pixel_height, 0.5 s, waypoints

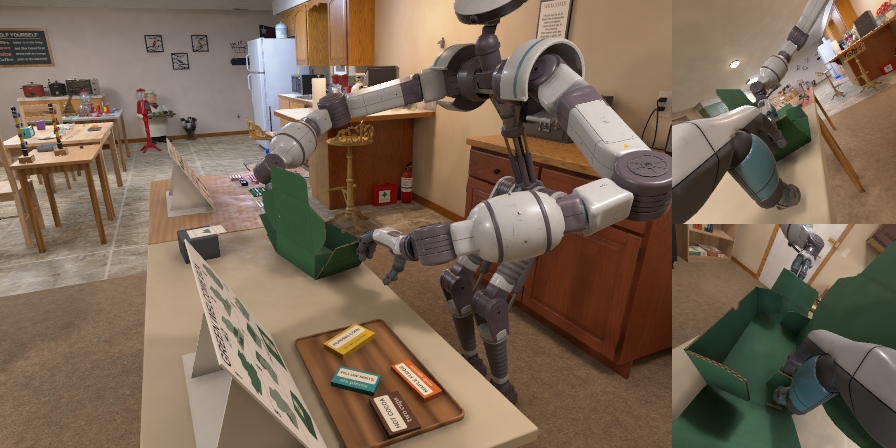R -160 548 1323, -2 100 -1, 44 0 -90, 0, tips 25 46 153, 31 66 153, 6 60 150. L 100 513 1057, -29 88 38, 51 48 -71, 69, tips 21 -14 153, 30 -103 155, 6 -103 154. Base. Camera 586, -1 35 94, 100 2 0

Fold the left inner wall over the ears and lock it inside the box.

R290245024501498498500t500530488i498483493m500498499 L367250101489490490501t500500500i500500500m500501500 B500500500
